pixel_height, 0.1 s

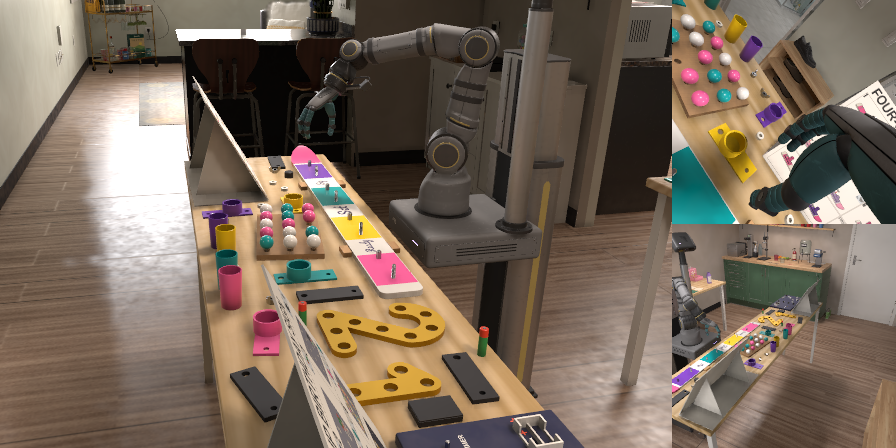R -36 406 1677, 0 100 1, -87 0 -49, 55, tips 13 6 105, 18 73 106, 3 75 105. Base. Camera 589, 1 36 93, 100 -2 0

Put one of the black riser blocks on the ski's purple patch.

R316144169499481500489t500509500i500496500m500496500 B500500500
